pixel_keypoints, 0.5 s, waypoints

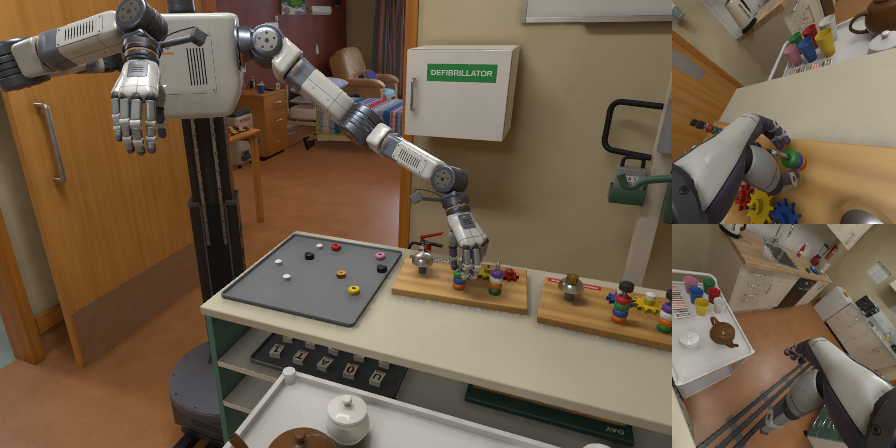R -328 -154 883, 2 92 39, 12 38 -92, 96, tips 15 -12 123, 21 106 124, 4 106 125, -13 107 122, -28 104 102. L 303 112 1182, 2 92 39, -31 -36 88, 41, tips 15 -19 124, 24 -75 125, 7 -74 125, -10 -40 65, -21 -39 59. Base. Camera 640, -2 -92 -39

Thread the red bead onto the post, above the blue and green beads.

R308269500 L617444491606507494620523488t500500500m500499500r500500501l500500500 B500500500
